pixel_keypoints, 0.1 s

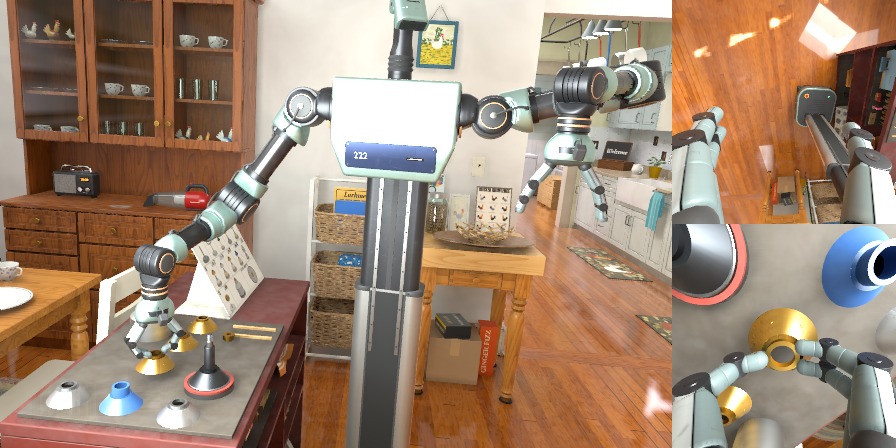R -433 313 1256, -7 98 20, -81 6 -59, 27, tips 0 -25 130, 12 19 131, -12 20 131. L 440 -28 1027, -6 97 22, -97 -10 22, 126, tips 0 75 145, 12 -74 147, -12 -74 147. Base. Camera 667, 5 -98 -21

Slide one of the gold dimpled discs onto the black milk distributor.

R325599489332668486318672493t500506498i500496498m500494498 L731385500683472500762482500 B500500500
